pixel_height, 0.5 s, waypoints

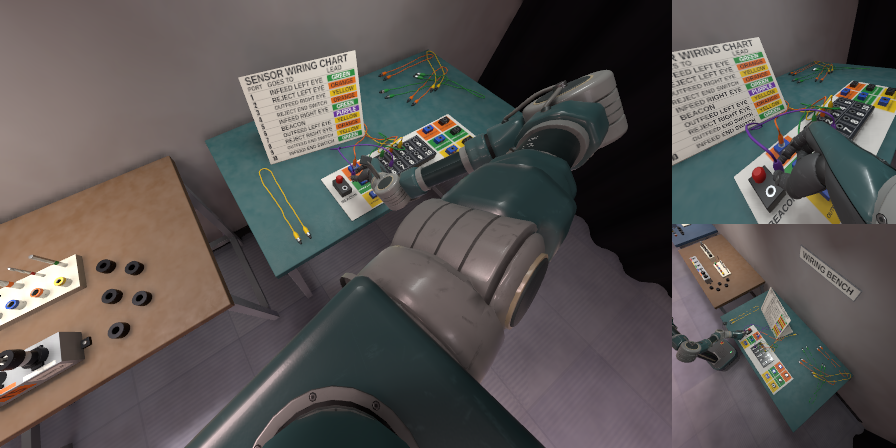R 64 610 481, -60 73 32, 47 0 88, 2, tips 14 34 124, 16 58 126, 7 45 63, -10 43 56, -22 42 51. Base. Head -44 64. Camera 720, 0 90 44, 100 0 0

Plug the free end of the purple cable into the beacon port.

R348175104500499500498t502512496i502487496m500500500r500500500l501500500 B500500500 E500500
